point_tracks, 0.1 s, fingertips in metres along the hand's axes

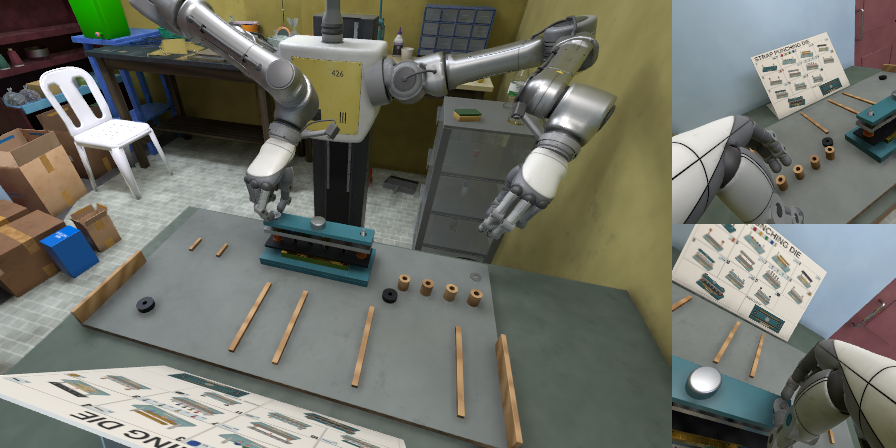R -125 -21 658, -4 81 59, -51 49 -71, 6, tips 17 35 122, 18 66 124, 7 47 72, -11 45 64. L 292 -9 600, -35 67 66, 42 -52 75, 49, tips 13 -18 134, 25 -83 135, 7 -84 136, -11 -43 71. Base. Camera 517, 2 -78 -63
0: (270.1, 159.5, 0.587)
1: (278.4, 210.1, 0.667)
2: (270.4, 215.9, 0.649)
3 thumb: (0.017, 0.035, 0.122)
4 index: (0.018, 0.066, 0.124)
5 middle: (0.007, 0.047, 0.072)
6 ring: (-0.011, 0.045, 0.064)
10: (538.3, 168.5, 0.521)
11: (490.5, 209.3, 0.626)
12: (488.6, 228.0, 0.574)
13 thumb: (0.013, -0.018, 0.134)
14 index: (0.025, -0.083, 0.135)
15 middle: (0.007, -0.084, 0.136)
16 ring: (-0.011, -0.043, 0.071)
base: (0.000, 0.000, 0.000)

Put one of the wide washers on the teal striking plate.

0: (270.2, 160.8, 0.589)
1: (277.7, 211.7, 0.668)
2: (271.5, 216.3, 0.653)
3 thumb: (0.018, 0.039, 0.121)
4 index: (0.019, 0.063, 0.122)
6 ring: (-0.011, 0.044, 0.064)
10: (538.4, 168.6, 0.521)
11: (490.6, 209.4, 0.626)
12: (488.6, 228.1, 0.574)
13 thumb: (0.013, -0.017, 0.134)
15 middle: (0.007, -0.083, 0.136)
16 ring: (-0.011, -0.044, 0.071)
